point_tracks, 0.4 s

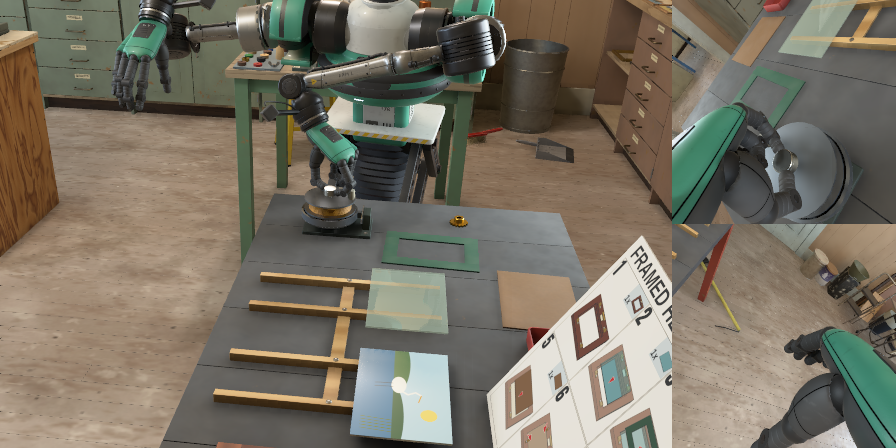R -353 -248 1346, -3 89 45, -28 43 -86, 96, tips 15 -12 123, 21 106 124, 4 106 125, -13 107 122, -28 104 102. L -9 -58 1379, -3 89 45, -81 -29 51, 10, tips 17 -30 106, 18 -64 108, 7 -45 62, -10 -42 56, -22 -41 51. Base. Camera 644, 3 -89 -45
0: (145.5, 31.0, 1.292)
1: (166.1, 86.6, 1.396)
2: (135.4, 102.8, 1.296)
3: (0.015, -0.012, 0.123)
4: (0.021, 0.106, 0.124)
5: (0.004, 0.106, 0.125)
6: (-0.013, 0.107, 0.122)
7: (-0.028, 0.104, 0.102)
10: (332.5, 135.7, 1.325)
11: (324.4, 191.6, 1.386)
12: (336.6, 195.5, 1.371)
13: (0.017, -0.030, 0.106)
14: (0.018, -0.064, 0.108)
15: (0.007, -0.045, 0.062)
16: (-0.010, -0.042, 0.056)
17: (-0.022, -0.041, 0.051)
base: (0.000, 0.000, 0.000)

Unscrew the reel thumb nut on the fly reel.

0: (145.4, 31.5, 1.292)
1: (166.2, 86.9, 1.396)
2: (135.4, 103.3, 1.297)
10: (331.4, 135.4, 1.323)
11: (325.5, 192.2, 1.381)
12: (334.4, 194.4, 1.373)
13: (0.019, -0.038, 0.103)
14: (0.020, -0.053, 0.104)
16: (-0.011, -0.042, 0.057)
17: (-0.021, -0.041, 0.052)
